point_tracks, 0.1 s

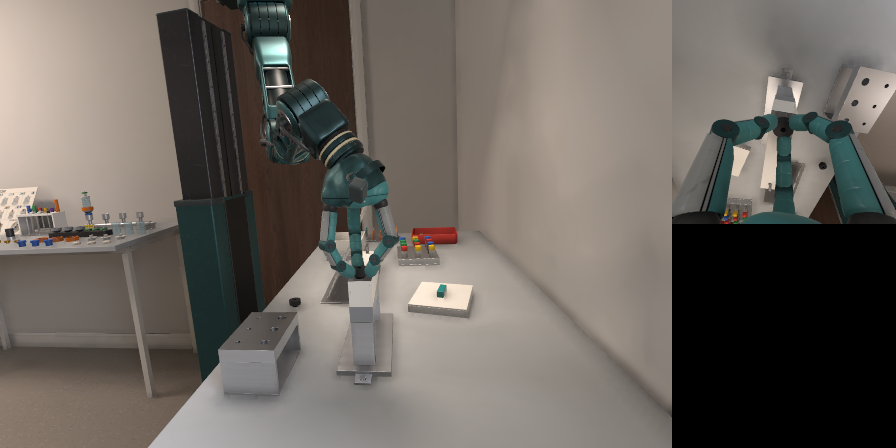R 33 62 547, 7 98 18, -87 -2 49, 17, tips 0 -17 151, 14 8 151, -15 9 151. Base. Camera 317, -7 -98 -18
0: (352.3, 183.4, 0.526)
1: (369.5, 266.6, 0.538)
2: (346.5, 264.6, 0.556)
3: (0.000, -0.017, 0.151)
4: (0.014, 0.008, 0.151)
5: (-0.015, 0.009, 0.151)
base: (0.000, 0.000, 0.000)

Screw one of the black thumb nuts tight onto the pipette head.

0: (352.5, 182.1, 0.523)
1: (370.8, 266.0, 0.534)
2: (345.7, 263.7, 0.555)
3: (0.000, 0.013, 0.132)
4: (-0.018, -0.011, 0.124)
5: (0.019, -0.012, 0.122)
